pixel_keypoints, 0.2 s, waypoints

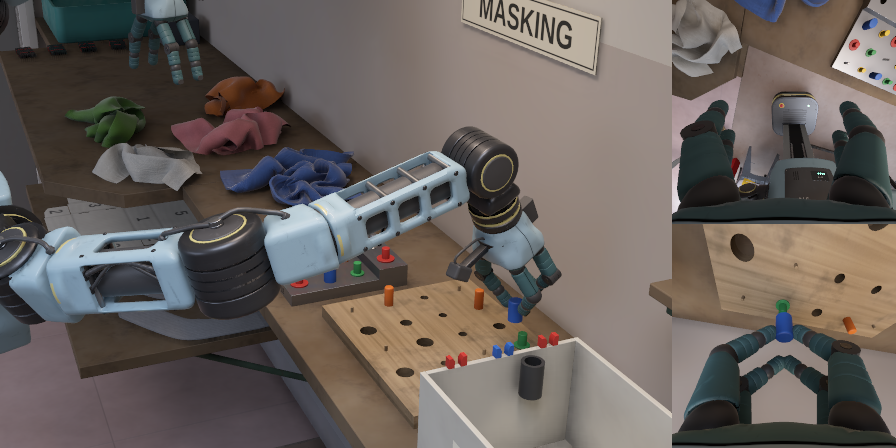R 239 88 1233, 35 72 60, -61 -31 73, 12, tips 18 -13 130, 19 15 131, -19 5 127, -19 -5 127. L -279 -256 1583, 0 92 40, 67 30 -68, 112, tips 19 66 131, 19 -66 131, -19 -66 131, -19 66 131. Base. Camera 667, 0 -92 -40

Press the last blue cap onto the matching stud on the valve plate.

R630464540658566543647558535t500517493i500470484m500483490r500517490 L324154500352276500308253500 B500500500
